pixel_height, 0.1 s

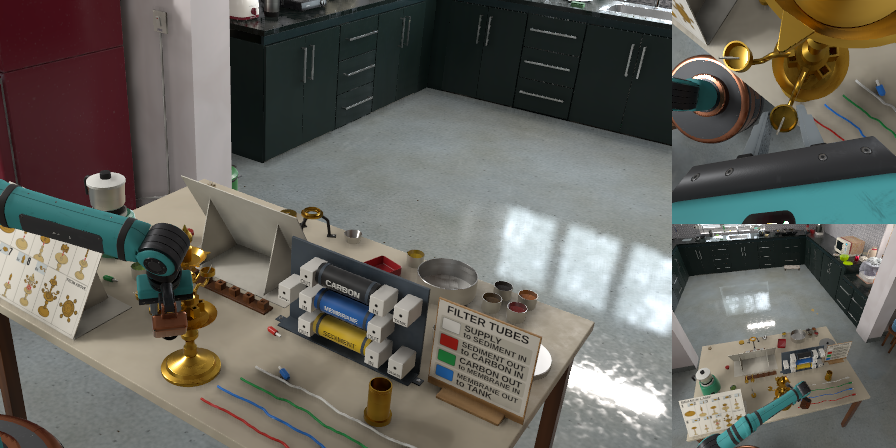R -323 951 1368, -11 92 37, 96 0 28, 35. Base. Camera 1173, 2 46 89, 100 -5 0

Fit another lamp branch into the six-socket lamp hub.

R165312221500500500513 B500500500
